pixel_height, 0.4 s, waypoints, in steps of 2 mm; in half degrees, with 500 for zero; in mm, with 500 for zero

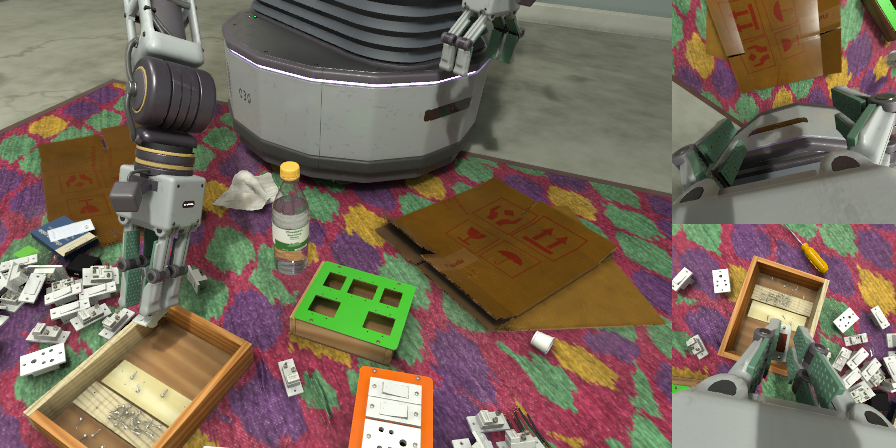R -203 409 381, -14 88 -45, -89 9 44, 20. L 250 247 770, 0 100 0, -78 0 -62, 112. Camera 533, 3 61 79, 100 -5 0

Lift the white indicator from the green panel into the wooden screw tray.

R161318033500500500490 L476065143
